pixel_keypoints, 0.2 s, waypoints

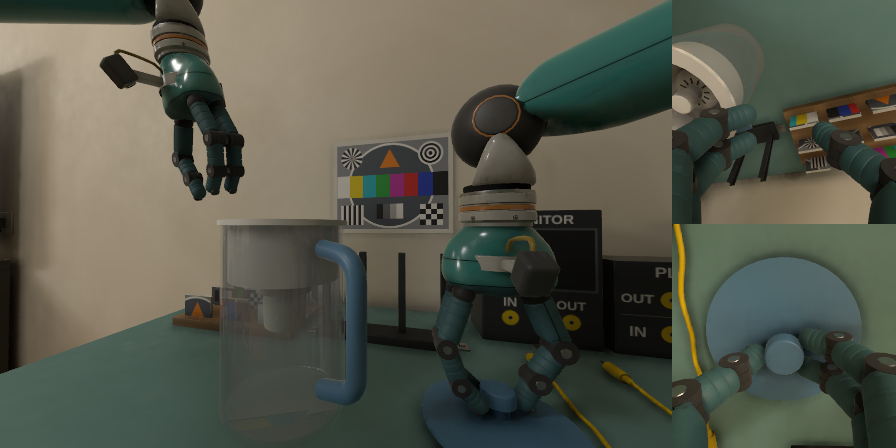R 145 148 233, 0 100 -1, -98 0 20, 22, tips 0 -22 146, 12 19 147, -12 16 147. L -161 -50 328, 16 98 9, -80 8 60, 40, tips 0 29 145, 12 -28 146, -12 -28 147. Base. Camera 183, 0 -100 1

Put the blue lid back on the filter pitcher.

R657546500674747507644741493t500509497i500493498m500496498 L329303569338445568360433568t500499500i500500500m500499500 B500500500
